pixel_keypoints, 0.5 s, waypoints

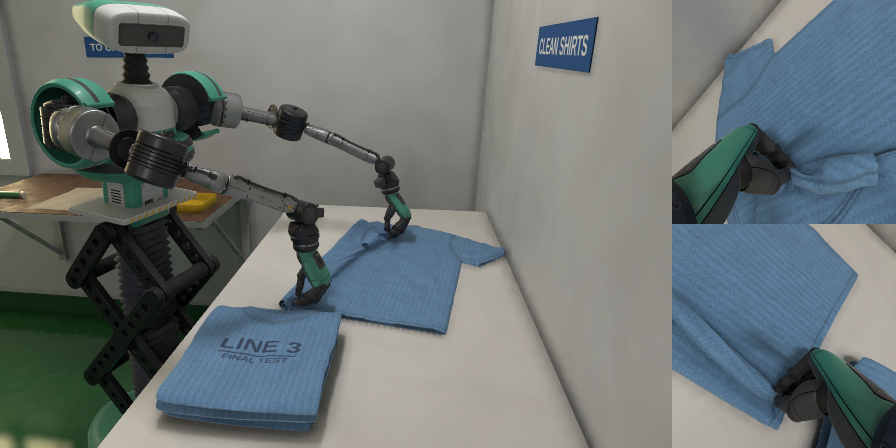R -82 175 1226, -49 76 43, 81 58 -8, 0, tips 14 38 125, 21 50 126, 3 49 124, -12 47 121, -28 49 109. L 170 32 1636, -36 84 41, -88 -45 15, 0, tips 14 -42 124, 21 -51 126, 6 -52 127, -12 -47 122, -28 -49 109. Base. Camera 589, 0 -95 -32

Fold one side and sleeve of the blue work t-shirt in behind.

R490555500462603500468611500t505536482i497479490m501492496r500500500l500501500 L568467501548511501553516501t506465481i498522490m500513493r500500500l500499500
